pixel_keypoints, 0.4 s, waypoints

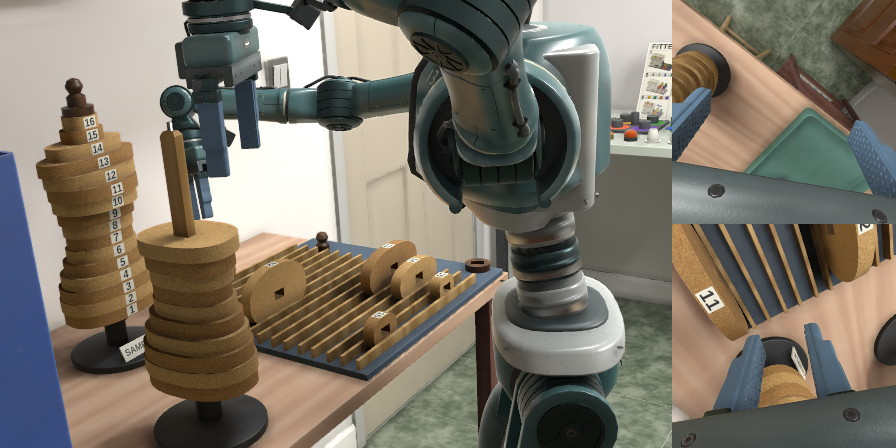R -254 -20 1570, 19 98 3, 67 -10 -73, 33. L -104 -76 865, 8 95 31, -16 32 -94, 110. Base. Camera 654, -8 -95 -31

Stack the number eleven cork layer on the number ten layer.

R353405515355495530373498534 B500500500
